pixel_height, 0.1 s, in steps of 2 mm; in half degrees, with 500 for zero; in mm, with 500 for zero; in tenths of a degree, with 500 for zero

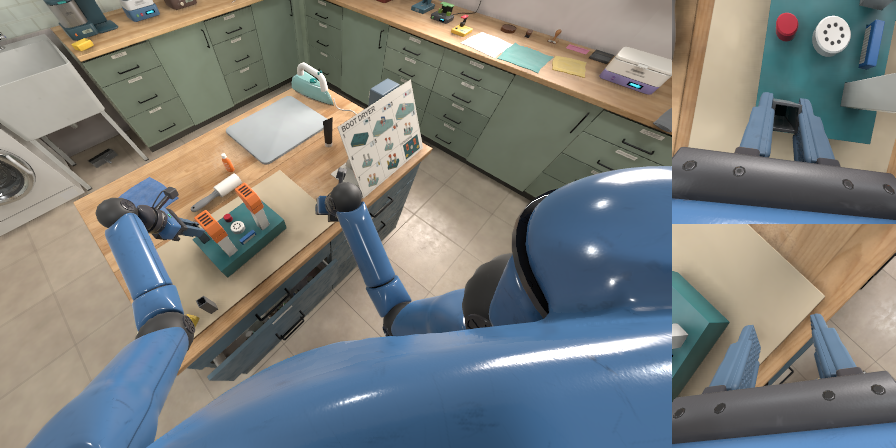R -28 673 472, -23 86 45, 97 19 13, 52. L -443 692 411, 31 89 34, 73 0 -68, 24. Base. Camera 1710, 0 85 53, 100 0 0

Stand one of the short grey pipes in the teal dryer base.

R326209518 L196230504499500500476 B500500500
